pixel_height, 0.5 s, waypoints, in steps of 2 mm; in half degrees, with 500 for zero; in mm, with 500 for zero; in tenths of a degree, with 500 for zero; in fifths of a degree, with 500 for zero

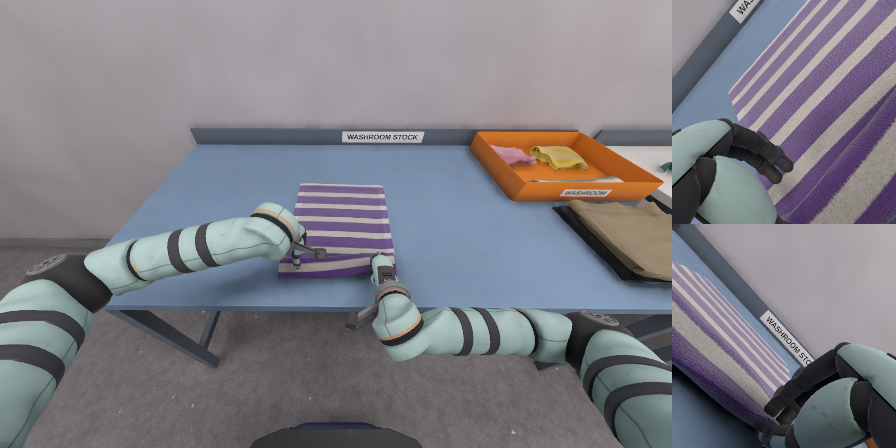R 95 474 300, 1 85 53, 2 -53 85, 6, tips 13 30 104, 17 48 105, 4 48 105. L -87 441 319, 0 100 -5, -3 -5 -100, 48, tips 13 -9 104, 18 -69 105, 4 -69 105. Base. Head 0 34. Camera 1295, 0 72 69, 100 0 0

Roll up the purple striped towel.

R374267410500500500499t500500500i500499499m500499500 L297257431532500499499t500500500i500500500m500500500 B500500500 E500499
